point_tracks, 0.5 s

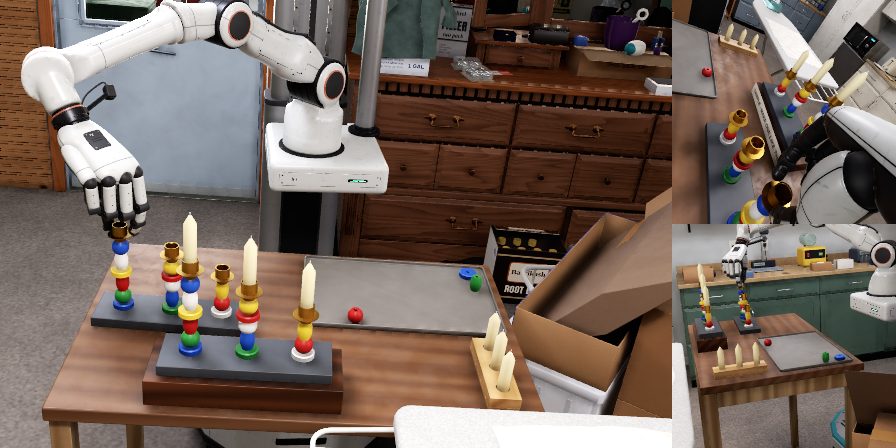R -394 -1 1431, -2 89 46, 78 30 -55, 14, tips 12 42 176, 30 91 178, 9 64 99, -14 59 88, -31 58 80. Camera 874, 8 -89 -45
0: (112.8, 161.9, 1.376)
1: (114.3, 219.7, 1.441)
2: (125.8, 225.2, 1.422)
3: (0.012, 0.042, 0.176)
4: (0.030, 0.091, 0.178)
5: (0.009, 0.064, 0.099)
6: (-0.014, 0.059, 0.088)
7: (-0.031, 0.058, 0.080)

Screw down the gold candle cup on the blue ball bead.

0: (112.8, 162.0, 1.377)
1: (116.5, 220.8, 1.437)
2: (123.5, 224.2, 1.426)
3: (0.011, 0.063, 0.176)
4: (0.034, 0.071, 0.175)
5: (0.009, 0.064, 0.098)
7: (-0.030, 0.058, 0.080)
